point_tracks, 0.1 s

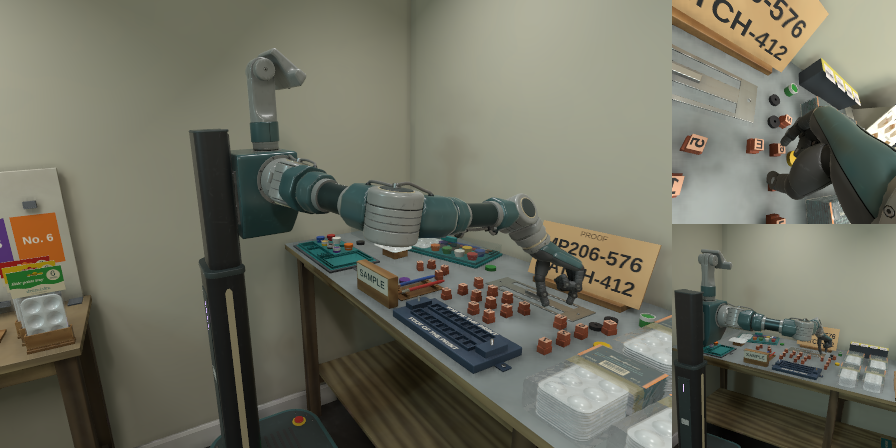R 488 166 913, 4 100 9, 100 -5 3, 23, tips 15 20 125, 15 73 125, 6 43 74, -10 40 66, -21 39 59. Base. Camera 488, -4 -97 -25
0: (557.1, 244.5, 0.902)
1: (547.2, 299.0, 0.912)
2: (566.6, 298.0, 0.913)
3: (0.015, 0.020, 0.125)
4: (0.015, 0.073, 0.125)
5: (0.006, 0.043, 0.074)
6: (-0.010, 0.040, 0.066)
7: (-0.021, 0.039, 0.059)
base: (0.000, 0.000, 0.000)

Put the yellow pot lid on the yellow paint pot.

0: (580.7, 251.3, 0.869)
1: (571.2, 308.5, 0.871)
2: (592.8, 308.4, 0.868)
4: (0.015, 0.073, 0.126)
5: (0.007, 0.043, 0.073)
6: (-0.010, 0.040, 0.065)
